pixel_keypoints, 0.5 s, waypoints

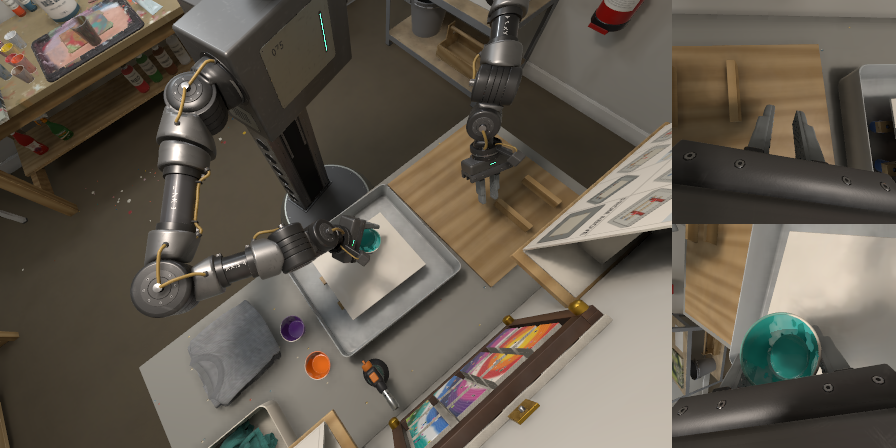R 96 40 823, 67 3 74, -23 96 17, 60. L 406 -74 807, 31 79 53, -93 37 -1, 24. Base. Camera 915, -14 -37 -92

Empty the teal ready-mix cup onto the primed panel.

R509520497545506485530535506 L648396500 B500500501
